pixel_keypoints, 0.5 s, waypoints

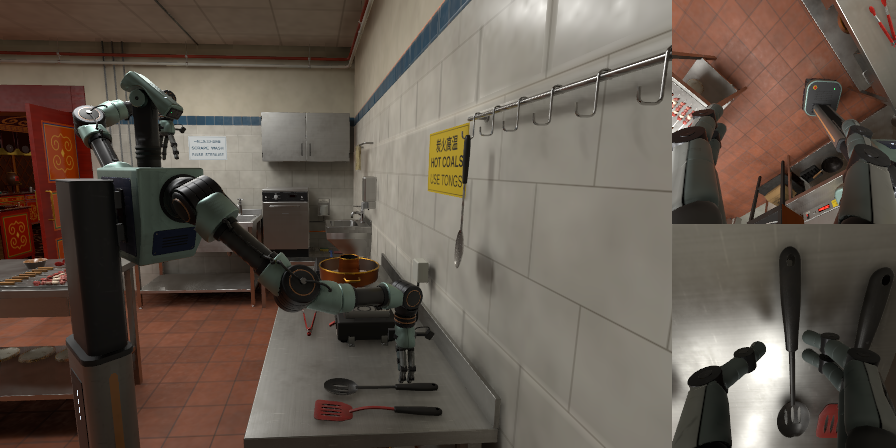R 193 426 1025, 0 99 16, 5 16 -99, 40, tips 0 -29 145, 12 28 146, -12 28 146. L -716 -290 1523, 0 99 15, 75 10 -66, 126, tips 0 75 145, 12 -74 147, -12 -74 147. Camera 628, 0 -99 -15

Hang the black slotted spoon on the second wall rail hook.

R573660490569710495575731486t500499500i500500500m500500500
